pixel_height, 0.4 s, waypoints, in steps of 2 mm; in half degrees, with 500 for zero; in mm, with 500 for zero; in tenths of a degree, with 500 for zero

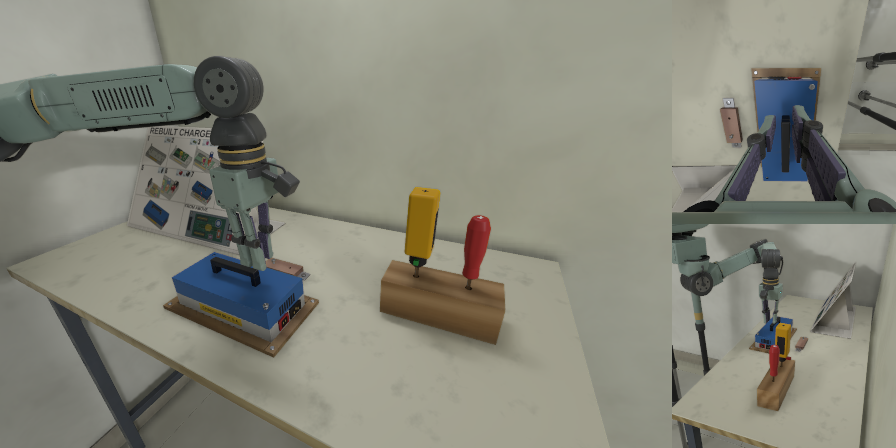R -132 250 423, 1 100 1, -46 1 -89, 21. Base. Camera 1182, -1 43 90, 100 3 0

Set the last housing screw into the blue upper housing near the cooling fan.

R266237447499506501500 B500500500
